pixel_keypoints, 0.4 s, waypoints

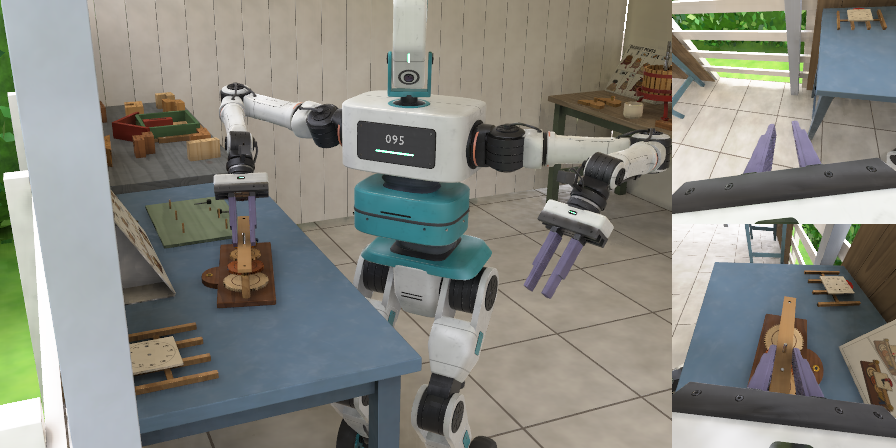R -216 38 1821, 9 91 -39, -99 5 -10, 29. L 384 119 1464, -51 85 -11, -62 -28 73, 30. Base. Camera 784, -1 -93 -36

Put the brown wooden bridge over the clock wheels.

R406460502412529501403529503 L731511500 B500500500
